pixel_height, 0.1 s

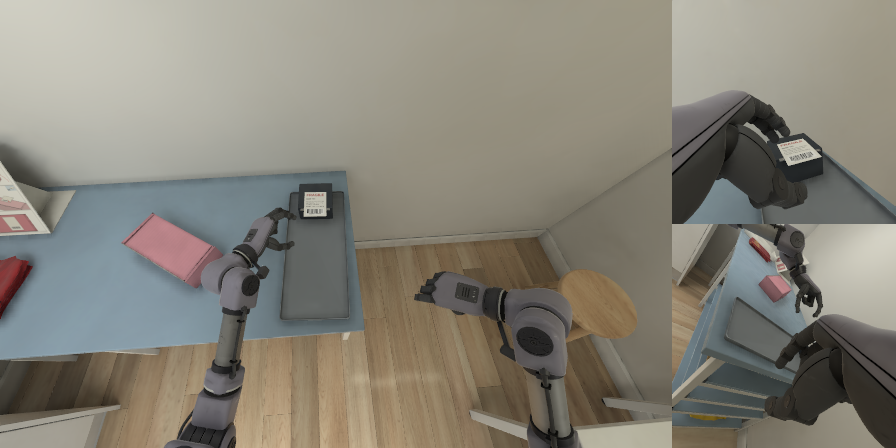R 227 621 145, -17 96 24, -92 -24 29, 21, tips 15 21 125, 23 72 126, 5 43 74, -11 40 66, -27 38 60. L -131 634 340, 59 71 39, 2 47 -88, 60, tips 15 -10 124, 24 -84 126, 5 -86 125, -11 -41 66, -27 -38 60. Base. Camera 794, 0 87 50, 100 0 0

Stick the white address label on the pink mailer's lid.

R428298173500500500499t500500500i500501500m500500500r500499499l500500499 L292216156500500500480t500488500i499511500m500511500r500500500l500500500 B500500500
